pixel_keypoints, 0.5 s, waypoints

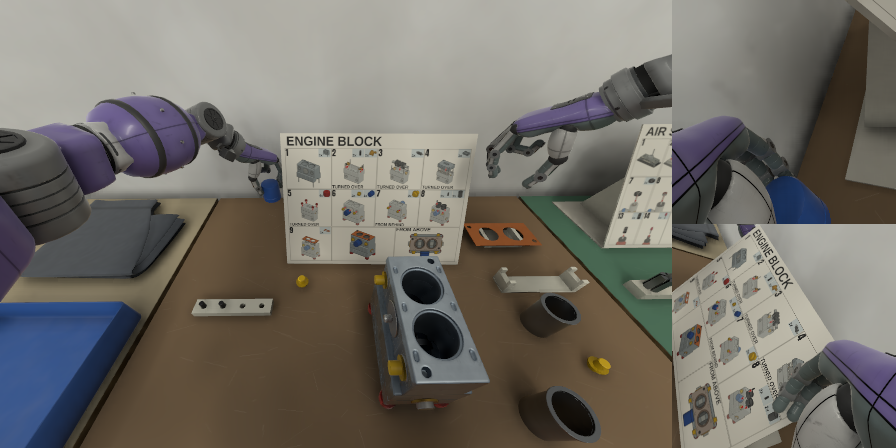R 317 -89 404, 0 71 70, -71 -50 50, 38, tips 15 20 124, 24 73 125, 6 74 125, -10 40 66. L -186 -106 633, -1 71 71, -71 50 -51, 41, tips 15 -19 124, 24 -75 125, 6 -74 125, -10 -42 56. Base. Head 0 45. Camera 1265, 0 -71 -71

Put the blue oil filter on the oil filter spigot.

R720317499694436496655415502t500500500i500499500m500500500r500500499 L399233216406339259424332258t503472492i498516497m500514496r500500500 B500500500 E500500
